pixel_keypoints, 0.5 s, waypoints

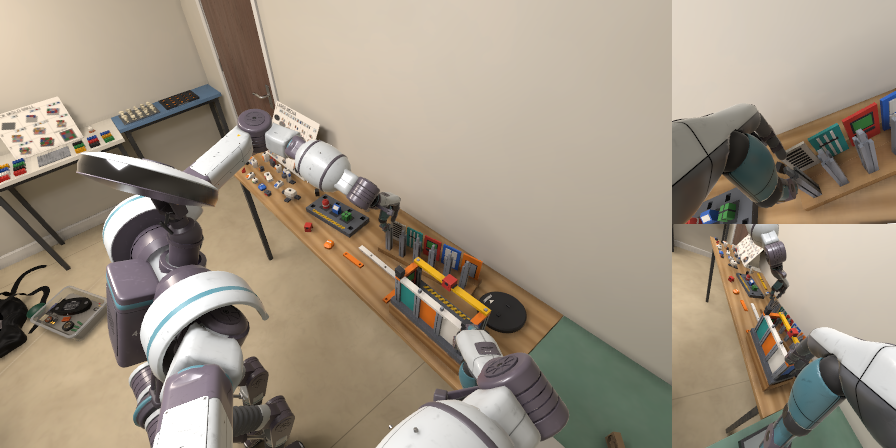R 260 305 694, 11 72 68, 13 -69 71, 119, tips 21 -14 152, 30 130 154, 6 130 154. L 198 -6 1297, 12 69 71, -60 62 -51, 20, tips 22 -30 154, 23 -86 155, 9 -54 93. Camera 1065, -11 -72 -68

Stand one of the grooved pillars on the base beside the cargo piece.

R638682501634781501624676501t500500500i500500500m500500500 L551471518549511517554501516t500500500i500500500m500500500
